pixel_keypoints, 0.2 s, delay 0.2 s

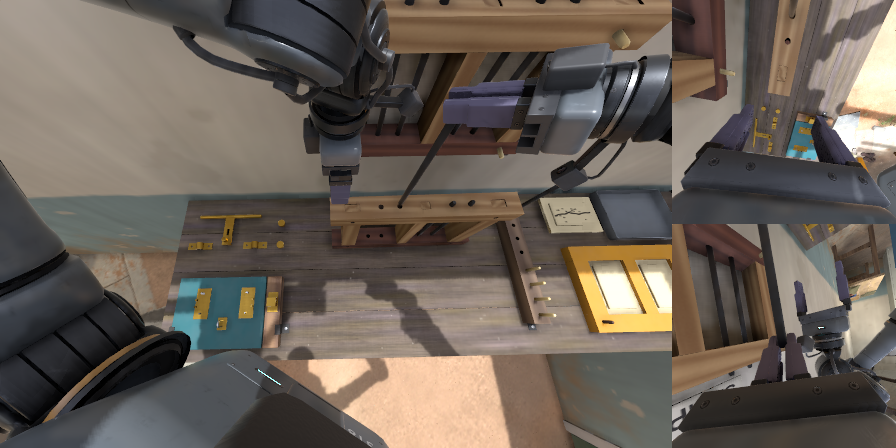R 150 -147 288, -79 -26 55, -48 83 -30, 11. L 5 -86 399, 0 34 94, 4 94 -34, 81. Base. Camera 807, 0 -34 -94

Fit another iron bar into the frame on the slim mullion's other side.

R733341577614333557609349570 B500500500
